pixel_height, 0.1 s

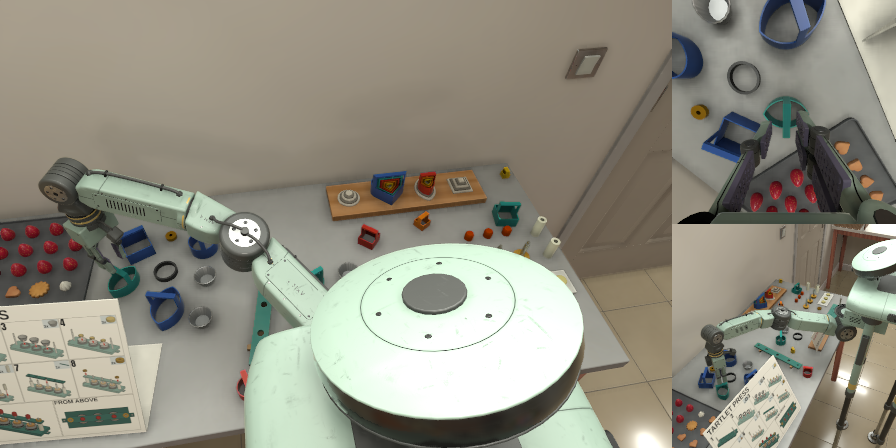R -510 856 624, 1 100 -1, -48 0 -88, 30. Base. Camera 969, 1 76 65, 100 -1 0

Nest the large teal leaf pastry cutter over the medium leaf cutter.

R110259108501501500500 B500500500
